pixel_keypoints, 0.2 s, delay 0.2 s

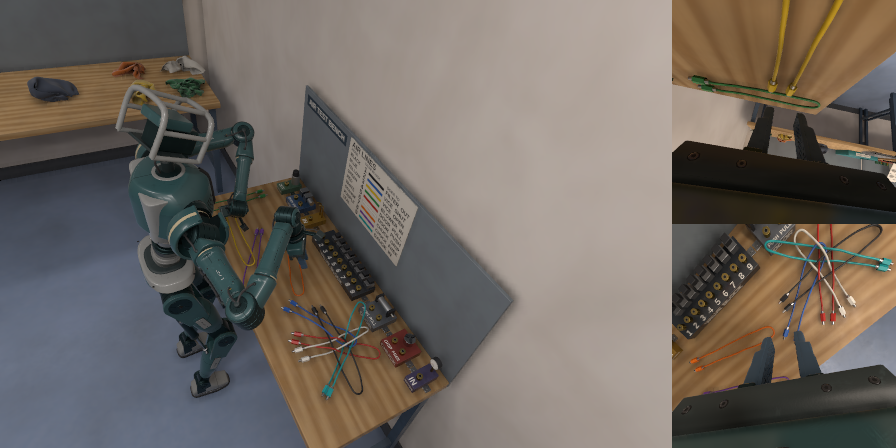R -106 124 1361, 18 70 69, -1 71 -71, 27. L -455 -62 1766, -38 -1 92, -90 24 -37, 27. Base. Camera 1344, 13 -70 -70

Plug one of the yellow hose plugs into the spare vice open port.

R459518500 L396478499387482499398478499
